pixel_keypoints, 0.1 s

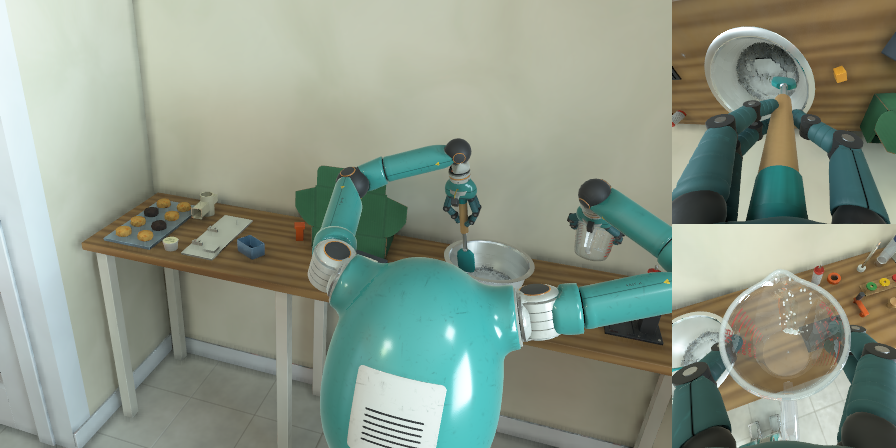R 696 20 1583, 38 39 84, 82 28 -50, 94, tips 0 -56 146, 12 57 147, -12 54 147. L 374 -14 1739, 19 78 60, -89 -12 44, 11, tips 0 15 145, 12 -14 146, -12 -13 146. Base. Camera 1027, 3 -89 -45

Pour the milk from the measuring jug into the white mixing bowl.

R757482498738501496777517501t500536496i500471499m500471498 L615444506614494504620495506t500470483i500530482m500522490 B500500500
